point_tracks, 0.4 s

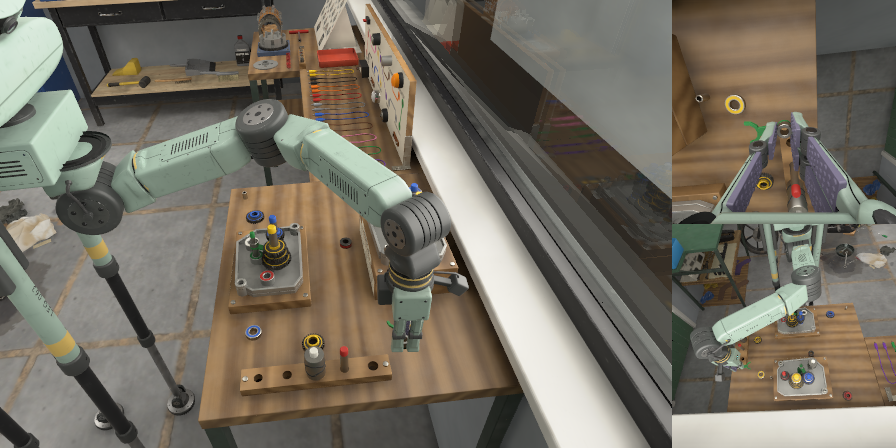R 114 187 737, 4 76 64, -1 64 -77, 17. Base. Camera 708, -3 -76 -65
0: (408.0, 286.9, 0.660)
1: (402.2, 326.1, 0.751)
2: (404.6, 344.5, 0.723)
base: (0.000, 0.000, 0.000)

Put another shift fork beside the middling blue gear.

0: (366.5, 237.6, 0.694)
1: (367.9, 282.5, 0.783)
2: (363.7, 295.1, 0.761)
